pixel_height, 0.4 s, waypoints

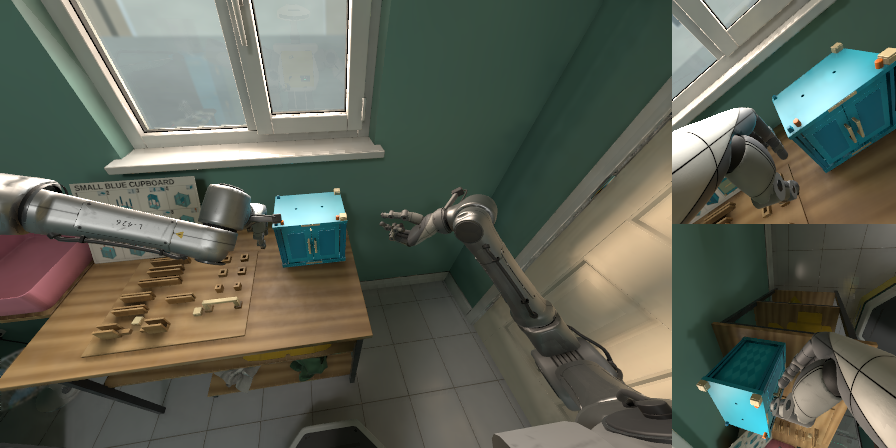R 146 441 496, -89 3 46, 3 100 -2, 7, tips 16 33 134, 17 68 136, 7 47 80, -11 43 71. L -205 461 445, -1 100 3, 13 3 -99, 19, tips 14 -26 134, 17 -76 136, 7 -47 80, -11 -44 72. Base. Head -7 42. Camera 696, 0 68 74, 100 0 0

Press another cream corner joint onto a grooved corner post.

R384220256500500500501t500500500i500501500m500500500r500500500 L222268167499500500499t500500500i500500500m500500500r500500499 B500500500
